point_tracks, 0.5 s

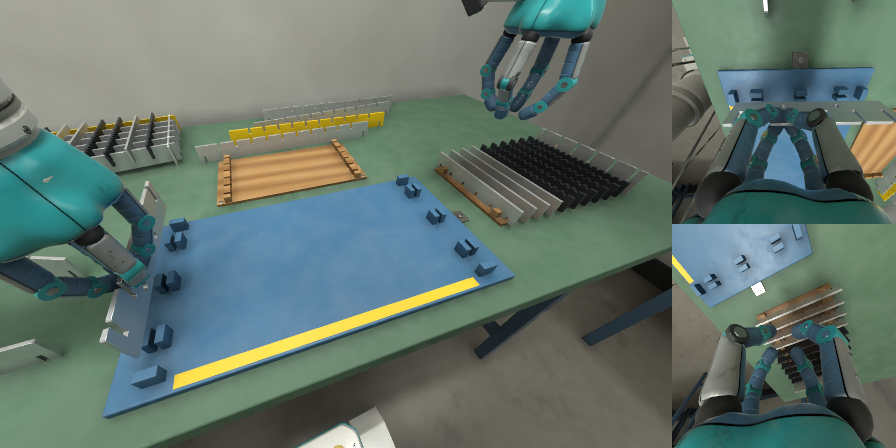R 233 -158 321, 1 72 70, 78 -44 44, 27, tips 0 -20 123, 20 0 123, 0 20 123, -20 0 123. L -191 42 217, -4 66 75, -89 -36 27, 3, tips 0 7 123, 8 0 122, 0 -9 122, -9 0 122. Base. Head -22 44. Camera 268, 0 -72 -69
0: (570.2, -24.9, 0.237)
1: (501.4, 108.3, 0.310)
2: (517.3, 100.5, 0.331)
3: (0.000, -0.020, 0.123)
4: (0.020, 0.000, 0.123)
5: (0.000, 0.020, 0.123)
6: (-0.020, 0.000, 0.123)
10: (-19.2, 154.1, 0.127)
11: (115.6, 264.7, 0.220)
12: (132.0, 275.0, 0.214)
13: (0.000, 0.007, 0.123)
14: (0.008, 0.000, 0.122)
15: (0.000, -0.009, 0.122)
16: (-0.009, 0.000, 0.122)
base: (0.000, 0.000, 0.000)
head: (-0.391, 0.767)

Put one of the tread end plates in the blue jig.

0: (570.1, -24.7, 0.237)
1: (501.3, 108.4, 0.310)
2: (517.3, 100.6, 0.331)
6: (-0.020, 0.000, 0.124)
10: (-4.7, 175.6, 0.133)
11: (123.5, 274.0, 0.227)
12: (137.5, 283.1, 0.221)
13: (0.000, -0.011, 0.110)
14: (-0.017, 0.001, 0.102)
15: (-0.002, 0.017, 0.102)
16: (0.017, 0.001, 0.103)
